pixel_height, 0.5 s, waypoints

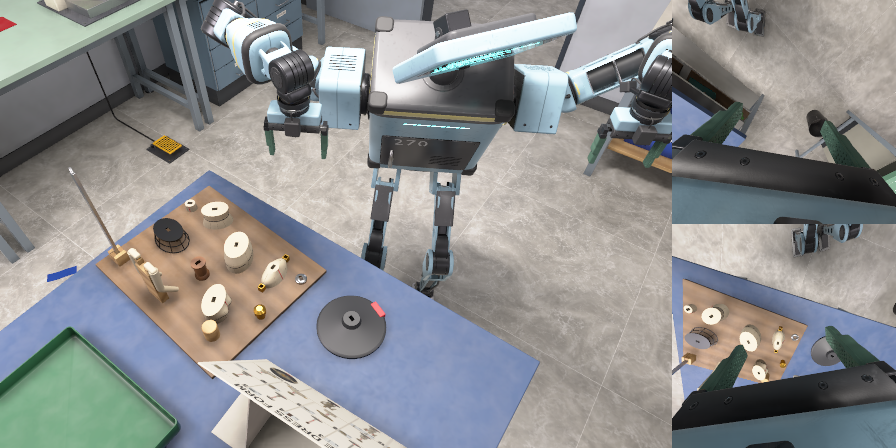R -91 770 874, 0 100 0, 99 0 -12, 110. L 632 758 831, 0 100 0, 99 0 -11, 110. Base. Camera 1092, 0 76 65, 100 0 0

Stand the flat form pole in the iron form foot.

R269159302488510501436 L619158334 B500500500
